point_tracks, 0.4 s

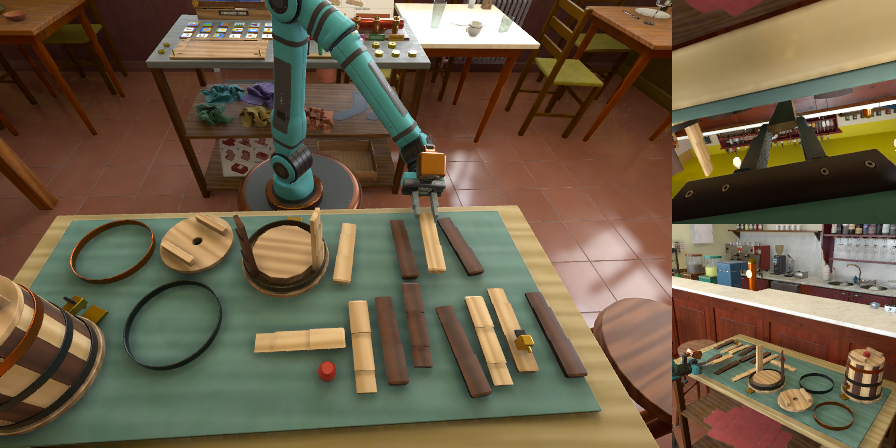R 236 -28 826, -4 85 -53, 100 5 1, 36. Base. Camera 661, 3 -64 -76
0: (420.6, 176.9, 0.889)
1: (414.6, 211.7, 0.826)
2: (435.8, 212.9, 0.826)
base: (0.000, 0.000, 0.000)

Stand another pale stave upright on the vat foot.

0: (419.7, 158.1, 0.782)
1: (414.7, 203.5, 0.751)
2: (422.9, 204.4, 0.752)
